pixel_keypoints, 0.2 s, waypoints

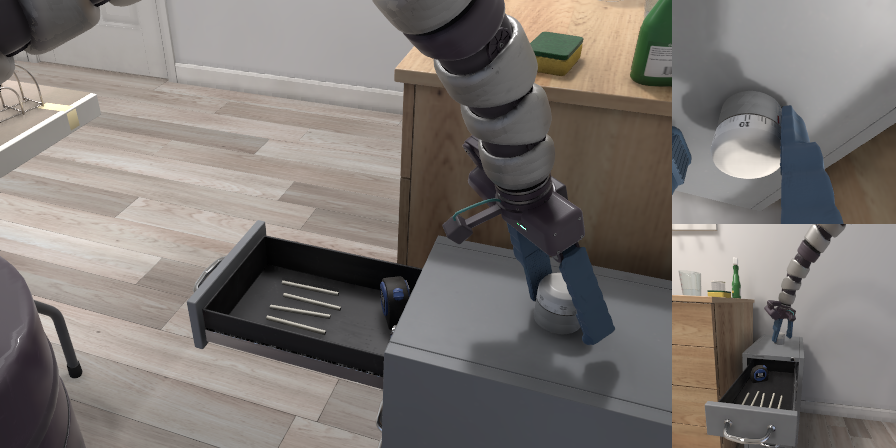R 281 89 918, 32 70 64, -43 -49 76, 92. Camera 720, -2 -83 -55

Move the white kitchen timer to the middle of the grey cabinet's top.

R688466479729600479674531481
